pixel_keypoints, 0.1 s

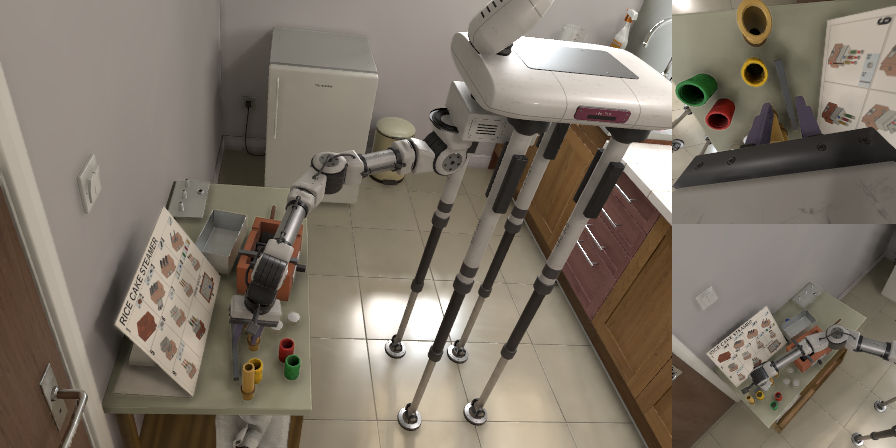R -218 272 1235, -34 75 57, -93 -15 -35, 32. Base. Camera 1113, 12 -77 -62

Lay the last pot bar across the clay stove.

R415640525414689523393687523 B500500500
